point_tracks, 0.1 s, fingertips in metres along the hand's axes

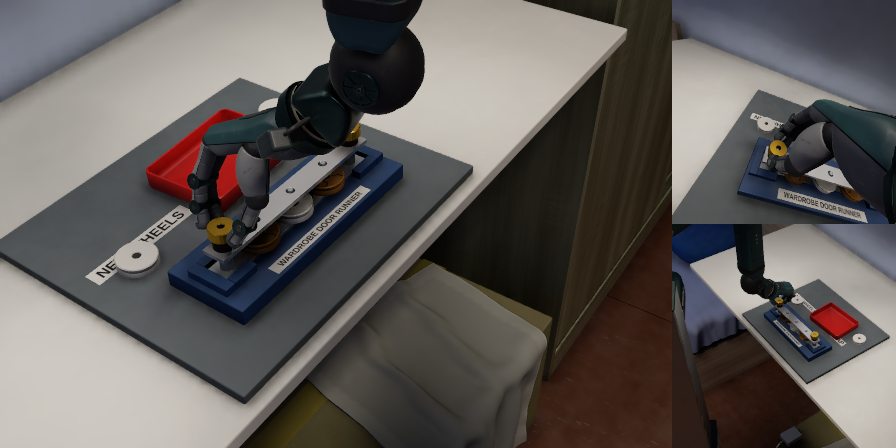R -108 0 849, -25 86 45, -68 -49 55, 22, tips 15 27 124, 24 65 126, 7 64 125. Base. Camera 639, -3 -76 -65
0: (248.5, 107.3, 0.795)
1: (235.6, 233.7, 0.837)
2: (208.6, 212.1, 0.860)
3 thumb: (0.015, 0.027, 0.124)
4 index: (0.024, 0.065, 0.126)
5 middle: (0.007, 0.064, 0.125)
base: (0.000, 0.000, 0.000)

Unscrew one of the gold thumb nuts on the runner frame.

0: (246.8, 107.2, 0.794)
1: (230.8, 229.7, 0.841)
2: (213.0, 215.9, 0.856)
3 thumb: (0.016, 0.035, 0.123)
4 index: (0.023, 0.060, 0.125)
5 middle: (0.007, 0.063, 0.125)
